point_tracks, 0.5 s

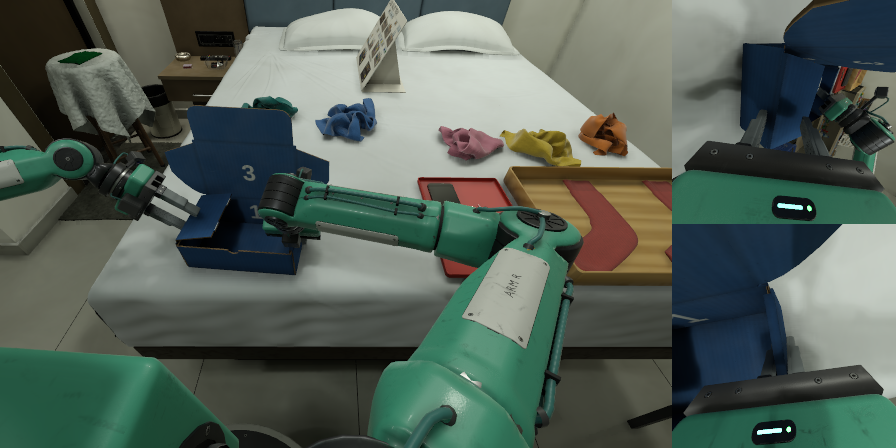R -83 33 718, 2 35 94, 100 7 -5, 9. L -312 -13 653, 75 49 44, 66 -50 -57, 50. Base. Camera 1262, 2 -70 -72
0: (290.8, 218.6, 0.605)
1: (292.7, 237.0, 0.718)
2: (305.2, 238.0, 0.717)
10: (126.2, 185.6, 0.600)
11: (192.9, 207.8, 0.633)
12: (180.0, 224.9, 0.673)
base: (0.000, 0.000, 0.000)

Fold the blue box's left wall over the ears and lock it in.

0: (290.7, 220.6, 0.607)
1: (293.2, 238.1, 0.721)
2: (304.6, 239.0, 0.720)
10: (143.8, 184.2, 0.590)
11: (204.6, 215.6, 0.658)
12: (184.1, 223.4, 0.685)
